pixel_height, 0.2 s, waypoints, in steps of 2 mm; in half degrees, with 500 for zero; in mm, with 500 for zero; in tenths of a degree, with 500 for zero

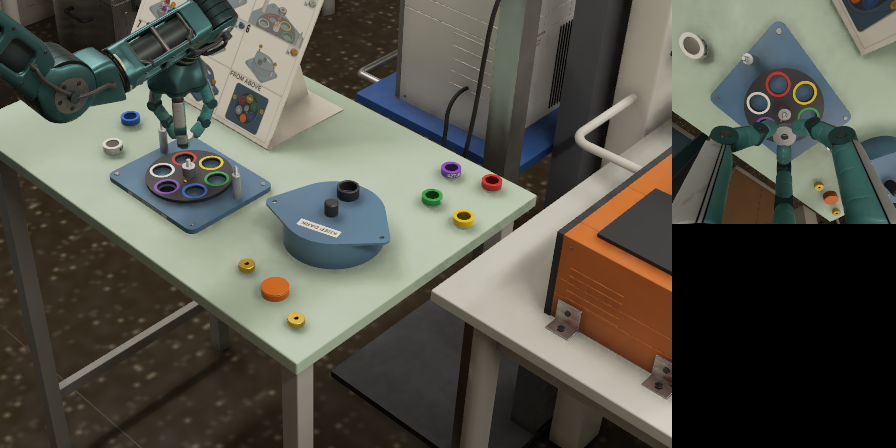R -233 998 1525, 2 100 2, 90 -1 -44, 22, tips 0 -18 152, 16 9 151, -17 10 151. Base. Camera 1979, 1 61 79, 100 -1 0

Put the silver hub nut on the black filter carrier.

R185140482498496502485t500515493i480490488m520489488 B500500500
